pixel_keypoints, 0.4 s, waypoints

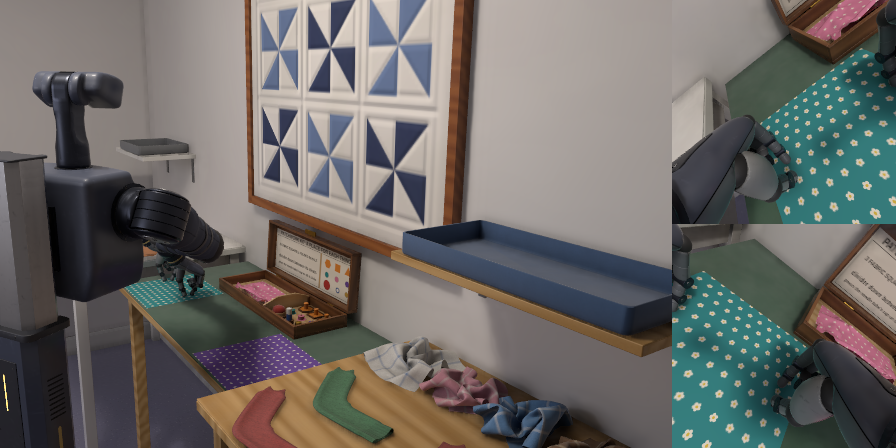R -474 220 2061, -12 95 27, 78 -8 62, 3, tips 15 33 124, 16 60 125, 6 44 74, -10 40 66, -22 39 59. L -577 184 2210, -1 99 11, -87 4 -49, 3, tips 15 -34 124, 16 -59 124, 7 -44 74, -10 -40 66, -22 -39 60. Base. Camera 705, 1 -97 -23

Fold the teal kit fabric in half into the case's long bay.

R353549499347603498357600501t501500500i499502500m500500500r500500500l500500500 L331529499327581498336580501t500500500i498491502m500500500r500500499l501500501 B500500500
